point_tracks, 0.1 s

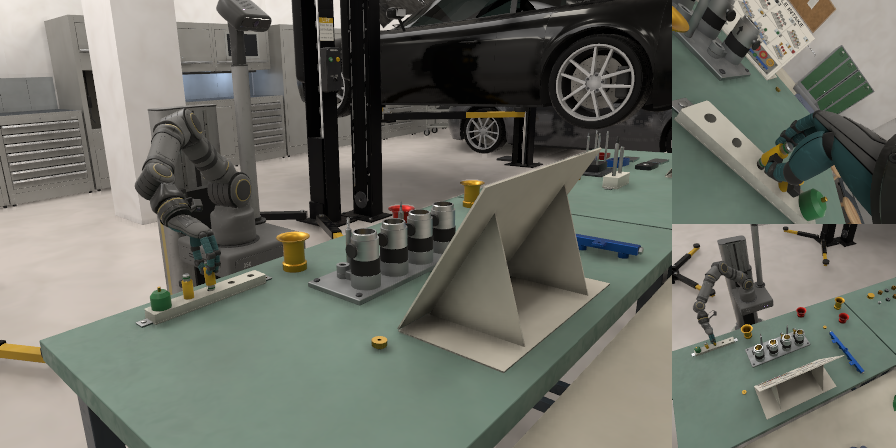R -250 86 1025, 21 97 9, 68 -8 -73, 25, tips 13 20 104, 18 57 105, 3 58 105. Base. Camera 419, -4 -96 -28
0: (192.1, 207.1, 1.015)
1: (201.0, 267.4, 1.042)
2: (212.5, 266.9, 1.009)
3: (0.013, 0.020, 0.104)
4: (0.018, 0.057, 0.105)
5: (0.003, 0.058, 0.105)
base: (0.000, 0.000, 0.000)

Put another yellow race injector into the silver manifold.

0: (204.2, 192.0, 1.011)
1: (214.9, 252.8, 1.032)
2: (222.7, 252.2, 1.010)
3: (0.014, 0.031, 0.102)
4: (0.018, 0.051, 0.104)
5: (0.004, 0.055, 0.104)
